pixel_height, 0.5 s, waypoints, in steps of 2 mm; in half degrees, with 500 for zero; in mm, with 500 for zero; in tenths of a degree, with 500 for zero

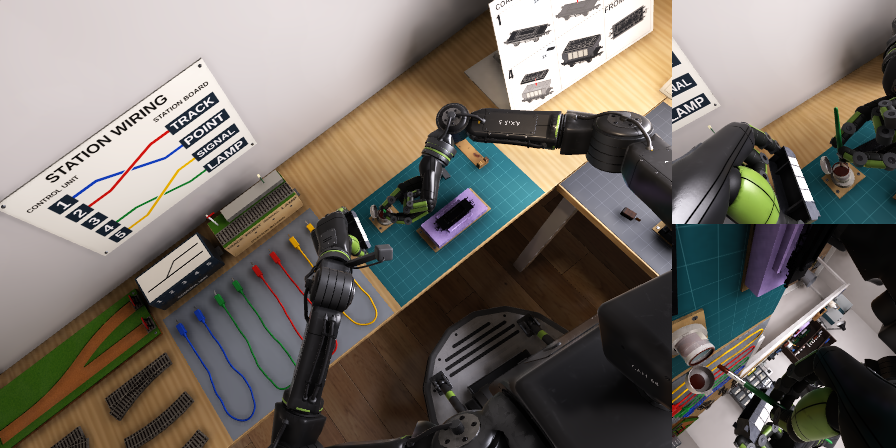R -40 933 354, -93 7 -37, 37 32 -87, 2, tips 15 39 124, 24 56 125, 6 55 126, -10 43 56, -22 42 51. L -113 931 310, 23 93 27, 39 17 -91, 57, tips 15 3 124, 15 -93 127, 7 -45 63, -10 -43 56, -22 -42 51. Base. Camera 1825, -15 93 33, 99 16 0

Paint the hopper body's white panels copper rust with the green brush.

R416201458520496535498t500511496i499495498m500494497r500500500l500500500 L353230448500500499486t500490501i500509502m500500500r500500501l500500500 B500500500
